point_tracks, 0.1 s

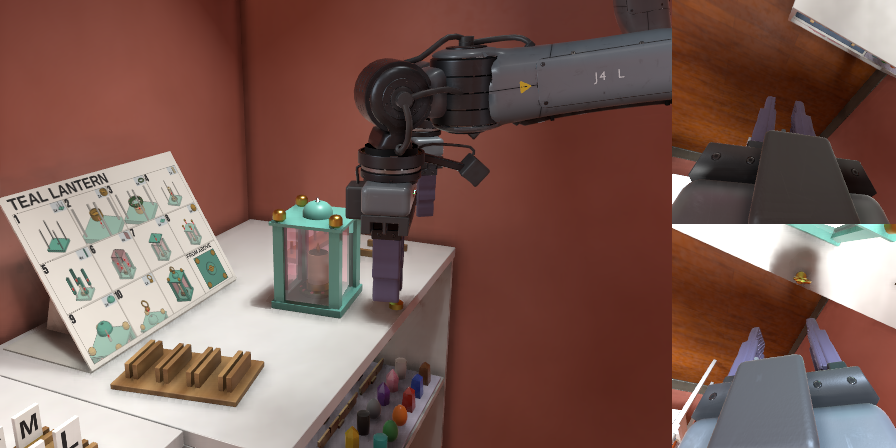R 146 -35 1140, 0 95 30, -16 -29 94, 58. L 58 68 722, 0 95 30, 19 -29 94, 24. Base. Camera 522, 0 -96 -30
0: (420.9, 135.1, 1.104)
1: (424.7, 209.2, 1.103)
2: (412.2, 197.3, 1.177)
10: (389.6, 178.5, 0.687)
11: (389.1, 276.4, 0.743)
12: (384.5, 291.4, 0.702)
base: (0.000, 0.000, 0.000)

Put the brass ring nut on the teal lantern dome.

0: (414.0, 152.3, 1.128)
1: (421.0, 222.5, 1.140)
2: (402.3, 214.5, 1.187)
10: (389.5, 178.4, 0.687)
11: (389.0, 276.3, 0.743)
12: (384.3, 291.3, 0.702)
